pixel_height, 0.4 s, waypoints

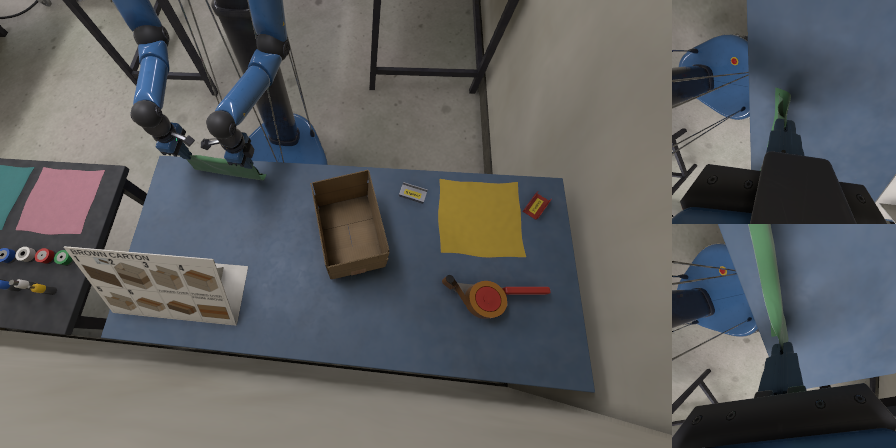R -577 947 613, 0 100 4, -18 4 -98, 2. L -355 947 570, 1 100 5, -18 5 -98, 3. Base. Camera 1067, -6 94 34, 100 6 0

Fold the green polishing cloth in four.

R185154120500500500498 L247162120500500500498 B500500500
